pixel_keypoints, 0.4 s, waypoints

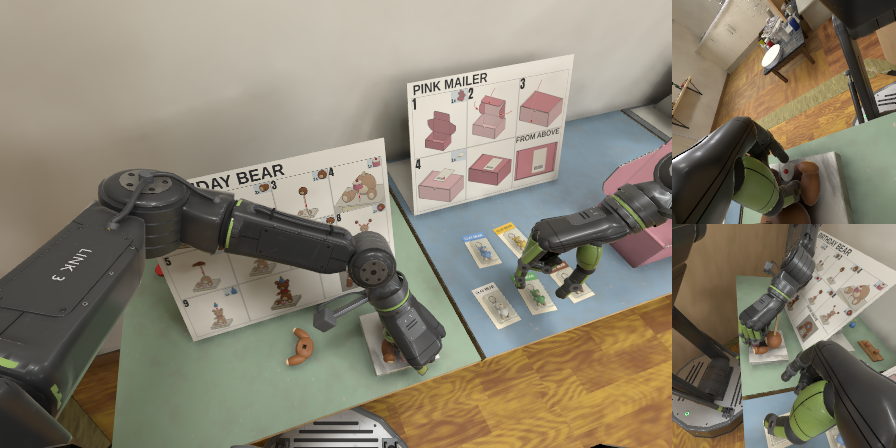R 323 97 505, -10 87 48, -97 -20 16, 28, tips 15 17 125, 15 77 125, 7 43 74, -10 41 66, -21 39 59. L 124 227 567, 13 53 84, -60 -63 49, 15, tips 17 -26 124, 15 -67 125, 7 -45 63, -10 -43 56, -22 -42 51. Base. Head 0 53. Camera 628, 0 -60 -80

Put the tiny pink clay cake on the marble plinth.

R739491500722596499686585501t500500500i500501500m500500500r500500499l500500500 L567651423553662445574698429t499511500i500491500m500501506r500501504l500502505 B500500500 E502500
